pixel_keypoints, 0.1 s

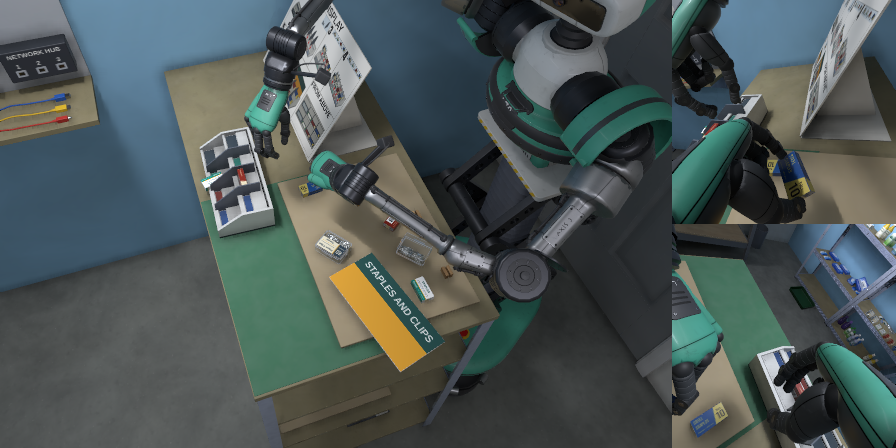R -126 -170 1203, 10 54 84, -57 72 -39, 26, tips 15 27 125, 24 67 125, 7 67 126, -10 40 66, -21 39 59. L 4 -109 1235, 16 20 97, 75 61 -25, 32, tips 15 -13 124, 15 -75 125, 7 -45 62, -10 -43 56, -22 -42 51. Base. Camera 1926, 3 -57 -82

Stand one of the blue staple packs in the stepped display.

R440320497457365500445391495t500500500i500500500m500500500r500500500l500500500 L493407496509426502494415496t501485498i501514497m500500500r500501500l501501500 B500500500
